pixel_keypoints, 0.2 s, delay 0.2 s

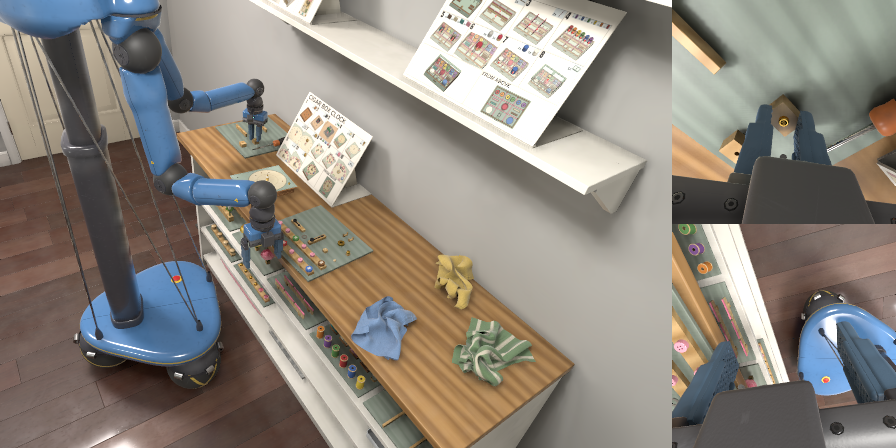R -214 98 1402, -10 79 61, -85 25 -46, 88. L -351 -377 2093, -10 78 62, 96 25 -16, 22. Base. Camera 1862, 10 -78 -61

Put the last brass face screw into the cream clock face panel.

R426501500 L419331501421370501417369499 B500500500
